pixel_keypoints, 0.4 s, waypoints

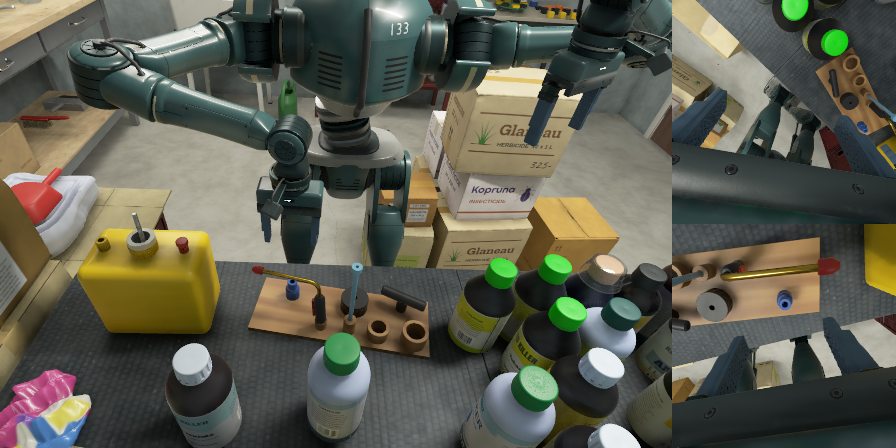R -86 23 749, -7 74 67, -100 -7 -3, 76. L 361 -156 646, -5 75 66, -85 32 -43, 110. Base. Camera 731, 6 -74 -66

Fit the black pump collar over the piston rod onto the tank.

R522510605538576591493568598 L752244500 B500500500
